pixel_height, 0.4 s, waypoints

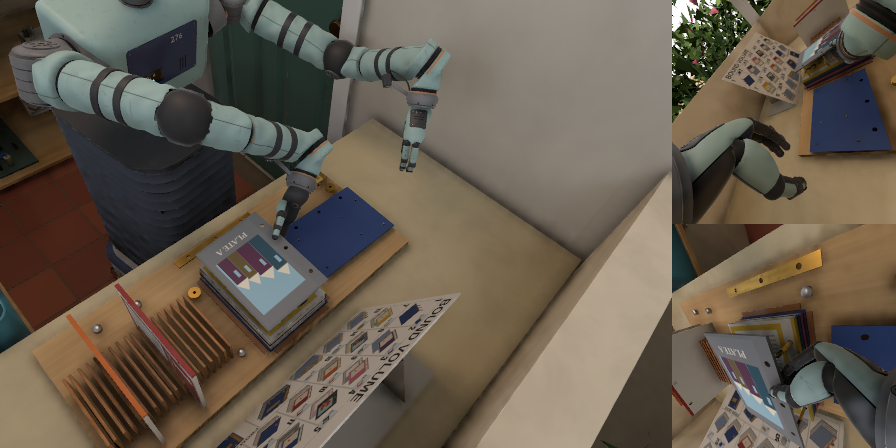R -42 749 548, -21 -10 -97, -13 99 -8, 0, tips 13 34 104, 17 45 104, 4 44 105. L 223 691 740, 0 100 0, 7 0 100, 39, tips 12 -14 104, 18 -65 105, 4 -65 106. Base. Camera 858, 8 78 62, 99 -10 0

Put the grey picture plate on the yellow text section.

R274240100496500500501t500526486i499485493m500492496 L403157167500500500499t500500500i500500500m500500500 B500500500
